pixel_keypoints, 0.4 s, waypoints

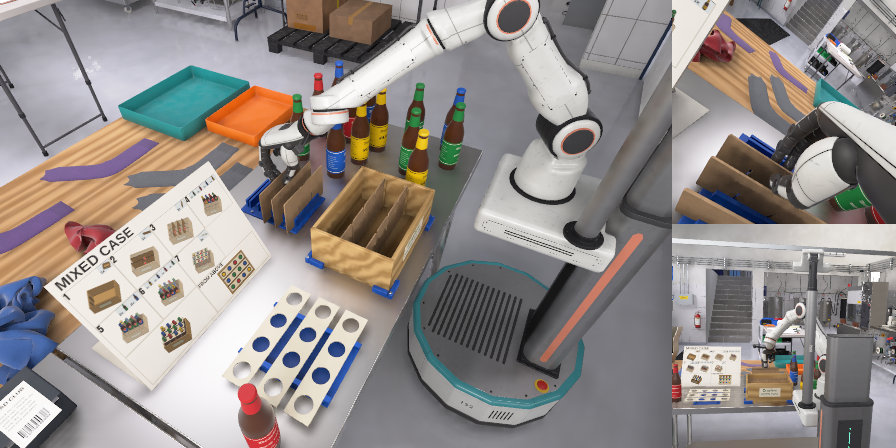R -160 -136 1177, -7 68 73, -87 -40 28, 13, tips 21 50 176, 34 83 178, 8 84 177, -14 57 94, -30 55 85. Base. Camera 859, 0 -70 -71

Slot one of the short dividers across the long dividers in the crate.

R442376499447430501440426499t500504500i500496500m501496500r500500499l500500499 B500499500
